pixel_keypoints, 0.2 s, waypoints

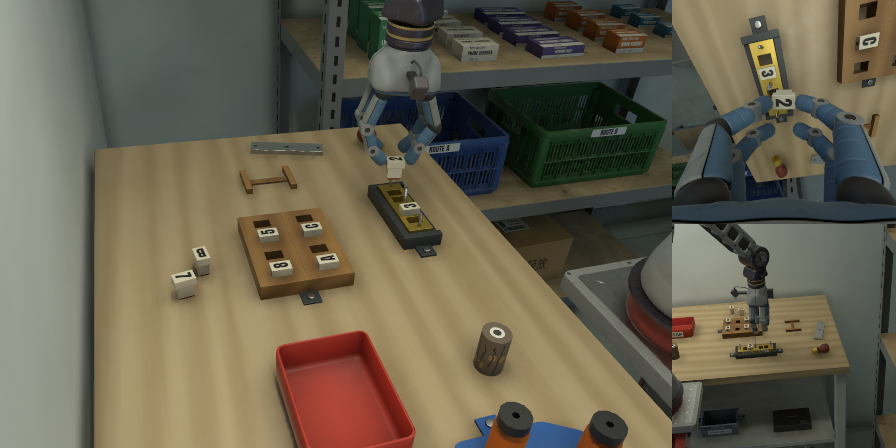R 81 -106 857, -7 82 56, -99 2 -16, 24, tips 18 -20 147, 18 20 147, -18 18 146, -18 -19 146. Base. Camera 1299, 6 -82 -57

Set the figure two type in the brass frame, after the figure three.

R571286534573401534548405529t500501500i500498499m500500500r500501500 B500500500
